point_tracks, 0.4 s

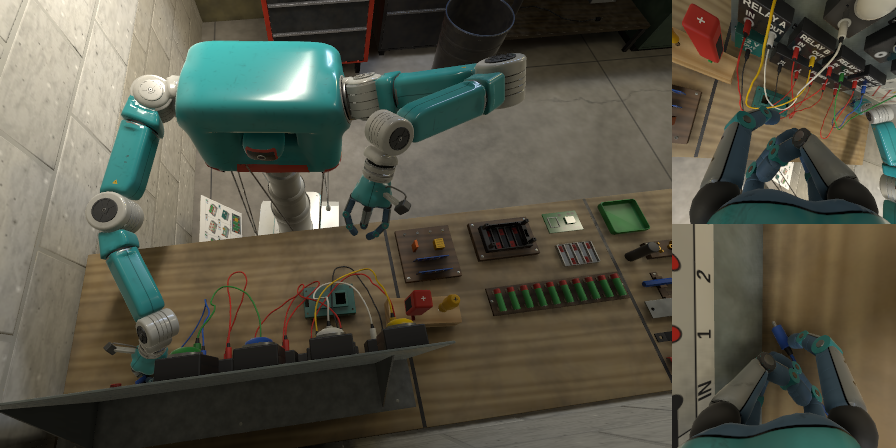R -491 388 891, -43 73 54, 54 -27 80, 0, tips 0 22 80, 15 0 124, 0 -8 98, -15 0 124. L 56 18 726, -19 86 48, -23 44 -87, 0, tips 0 -22 80, 15 0 123, 0 8 98, -15 0 123. Base. Camera 1860, 1 -42 -91
0: (151.1, 348.7, 0.827)
1: (140.8, 375.8, 0.883)
2: (148.4, 371.0, 0.899)
3: (0.000, 0.022, 0.080)
4: (0.015, 0.000, 0.124)
5: (0.000, -0.008, 0.098)
6: (-0.015, 0.000, 0.124)
10: (375.2, 179.0, 0.669)
11: (360.6, 233.6, 0.718)
12: (362.2, 229.2, 0.735)
13: (0.000, -0.022, 0.080)
14: (0.015, 0.000, 0.123)
15: (0.000, 0.008, 0.098)
16: (-0.015, 0.000, 0.123)
base: (0.000, 0.000, 0.000)

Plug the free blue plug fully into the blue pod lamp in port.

0: (150.1, 351.8, 0.830)
1: (139.8, 378.4, 0.887)
2: (147.4, 373.6, 0.903)
3: (0.000, 0.024, 0.085)
5: (0.000, -0.016, 0.087)
13: (0.000, -0.023, 0.085)
15: (0.000, 0.017, 0.087)
